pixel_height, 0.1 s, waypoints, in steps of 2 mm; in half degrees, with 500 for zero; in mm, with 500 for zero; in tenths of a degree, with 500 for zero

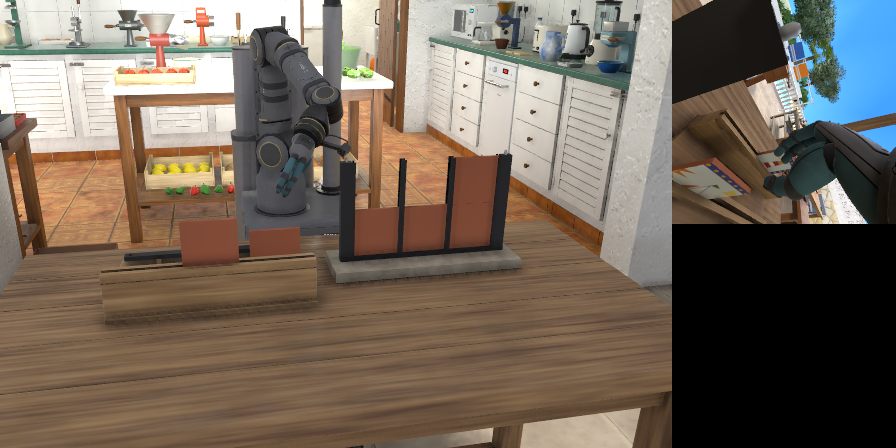R -98 368 1147, -46 85 -23, -4 -29 -96, 26, tips 13 20 104, 20 59 106, 6 59 105. Base. Camera 1339, 0 36 93, 100 -1 0

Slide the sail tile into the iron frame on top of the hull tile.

R283190483507501503501t500499500i500500500m500500500 B500500500
